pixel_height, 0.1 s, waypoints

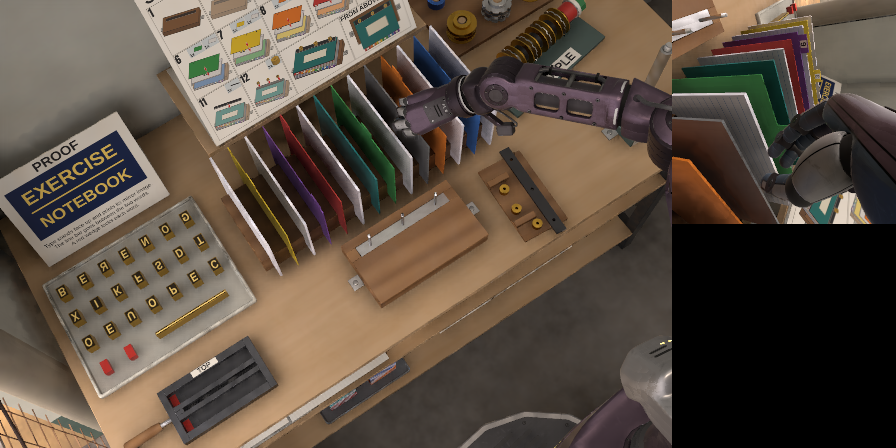R 20 1224 690, -32 79 52, -85 -1 -52, 13, tips 13 27 105, 20 52 105, 5 52 106, -8 34 56, -18 33 50. Base. Camera 1413, -8 92 38, 100 9 0

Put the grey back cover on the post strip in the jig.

R411126150502497500501t500500500i500500501m500500500r500500500l500500499 B500500500
